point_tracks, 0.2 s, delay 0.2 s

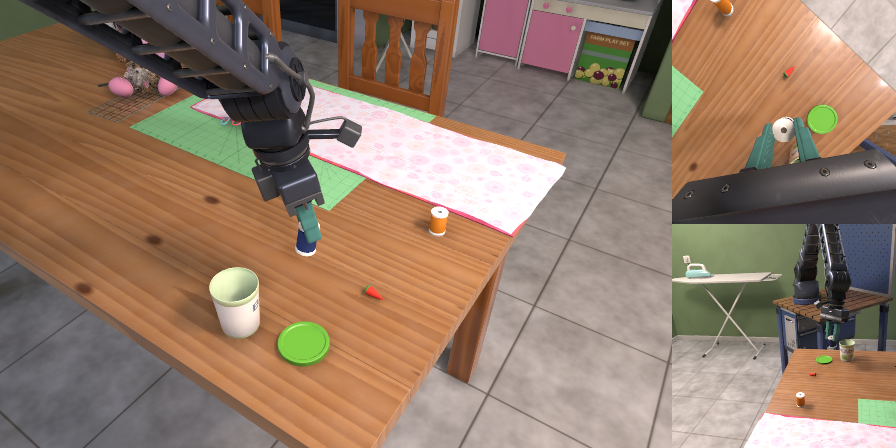R -38 1 740, 20 70 68, 33 61 -72, 27. Camera 620, 0 -78 -63
0: (284.6, 155.8, 0.658)
1: (302.7, 213.7, 0.757)
2: (312.7, 234.5, 0.723)

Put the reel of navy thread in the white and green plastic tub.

0: (208.0, 171.5, 0.630)
1: (236.1, 234.5, 0.724)
2: (237.2, 255.4, 0.691)
